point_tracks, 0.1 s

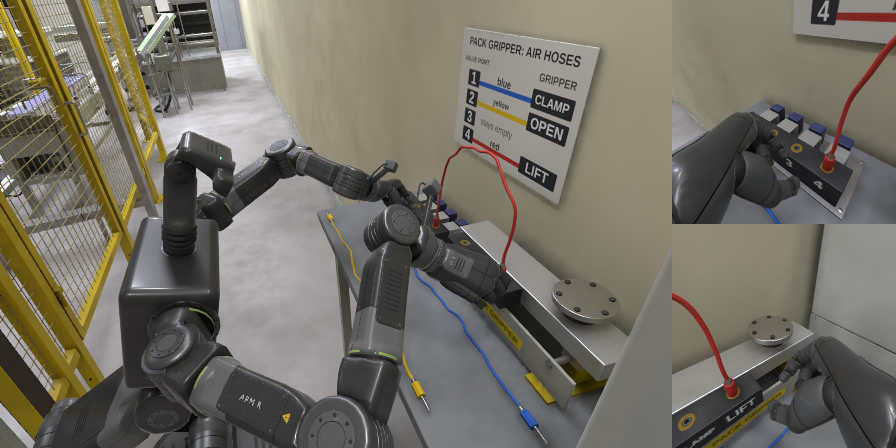R 272 108 698, 52 44 73, 73 22 -65, 14, tips 15 26 124, 15 68 125, 6 44 74, -10 40 66, -22 40 59. L 201 -37 1055, 66 68 32, -29 62 -73, 14, tips 15 -27 125, 15 -67 126, 6 -43 73, -10 -40 66, -22 -40 59. Base. Camera 1498, -7 -84 -53
0: (468.6, 258.3, 0.610)
1: (477.3, 280.0, 0.709)
2: (496.1, 286.2, 0.687)
3: (0.015, 0.026, 0.124)
4: (0.015, 0.068, 0.125)
5: (0.006, 0.044, 0.074)
6: (-0.010, 0.040, 0.066)
7: (-0.022, 0.040, 0.059)
10: (381.9, 177.5, 1.016)
11: (408.2, 213.1, 1.043)
12: (410.1, 205.7, 1.067)
13: (0.015, -0.027, 0.125)
14: (0.015, -0.067, 0.126)
15: (0.006, -0.043, 0.073)
16: (-0.010, -0.040, 0.066)
17: (-0.022, -0.040, 0.059)
base: (0.000, 0.000, 0.000)

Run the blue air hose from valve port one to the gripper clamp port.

0: (471.2, 261.0, 0.601)
1: (476.3, 291.2, 0.696)
2: (496.2, 295.8, 0.675)
4: (0.015, 0.067, 0.125)
5: (0.006, 0.044, 0.073)
7: (-0.021, 0.040, 0.059)
10: (381.2, 175.7, 1.015)
11: (401.9, 213.8, 1.052)
12: (405.0, 206.1, 1.074)
13: (0.015, -0.026, 0.125)
15: (0.006, -0.044, 0.074)
17: (-0.021, -0.040, 0.059)
